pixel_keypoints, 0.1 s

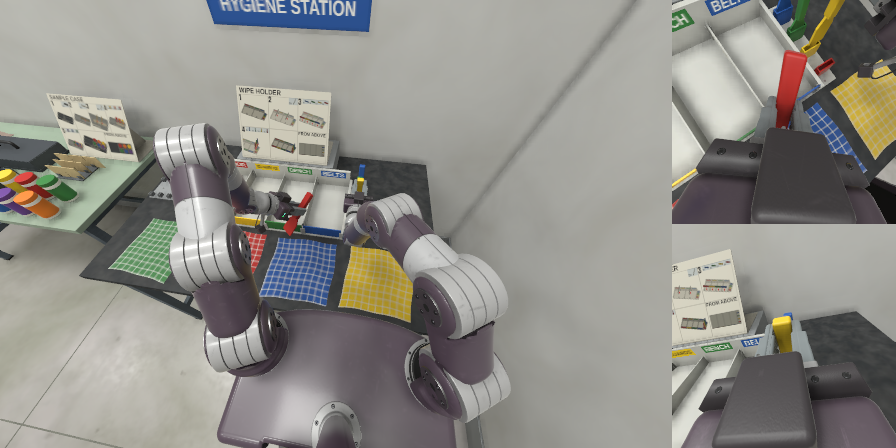R 88 -144 818, 14 -81 57, 99 12 -7, 23. L -132 -54 813, 57 5 82, 62 64 -46, 23. Base. Camera 805, 0 -58 -82

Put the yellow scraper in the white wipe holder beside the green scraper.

R519479506517440505526442506 L437470500465481503461472497 B500500500
